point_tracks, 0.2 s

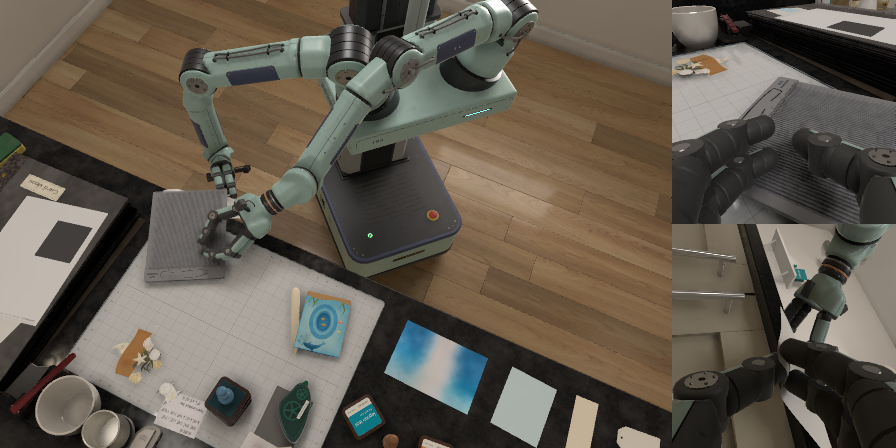R -304 -77 1517, 28 54 -79, -12 -80 -59, 0, tips 0 -7 177, 15 5 177, -15 11 180. L -312 52 1321, -83 54 14, -48 -81 33, 12, tips 0 18 177, 15 -17 178, -15 -16 178. Camera 2149, 3 -45 -89
0: (222.7, 175.6, 1.612)
1: (228.2, 198.5, 1.522)
2: (226.5, 192.6, 1.511)
3: (0.000, -0.007, 0.177)
4: (0.015, 0.005, 0.177)
5: (-0.015, 0.011, 0.180)
10: (247.4, 217.6, 1.304)
11: (205.5, 238.7, 1.326)
12: (210.7, 249.5, 1.316)
13: (0.000, 0.018, 0.177)
14: (0.015, -0.017, 0.178)
15: (-0.015, -0.016, 0.178)

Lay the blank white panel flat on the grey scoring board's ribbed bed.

0: (222.6, 175.8, 1.612)
1: (228.2, 198.8, 1.523)
2: (226.5, 193.0, 1.512)
3: (0.000, 0.008, 0.170)
4: (0.015, -0.005, 0.173)
5: (-0.015, -0.005, 0.173)
10: (248.3, 219.8, 1.313)
11: (206.7, 239.9, 1.338)
12: (213.0, 252.8, 1.326)
14: (0.015, -0.016, 0.178)
15: (-0.015, -0.030, 0.183)
